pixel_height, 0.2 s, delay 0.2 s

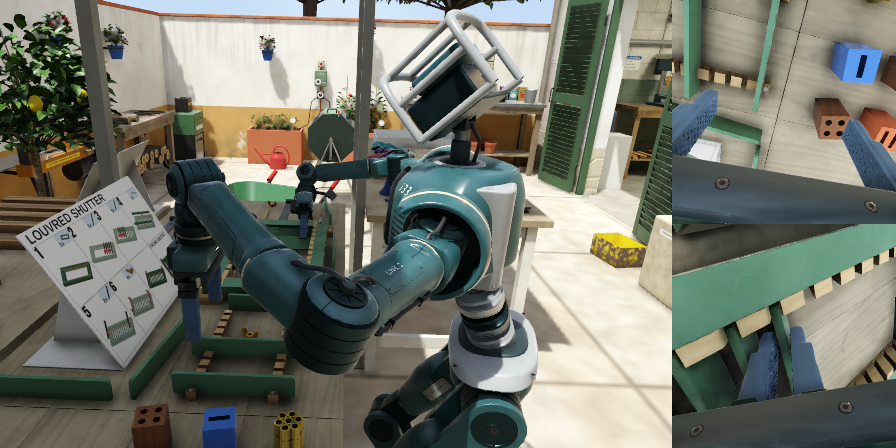R -85 530 1360, -1 77 -64, -1 -64 -77, 13. L -192 383 648, 0 100 0, -1 0 -100, 110. Base. Camera 569, 1 34 94, 100 -3 0

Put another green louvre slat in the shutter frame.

R302234041500500500509 B500500500
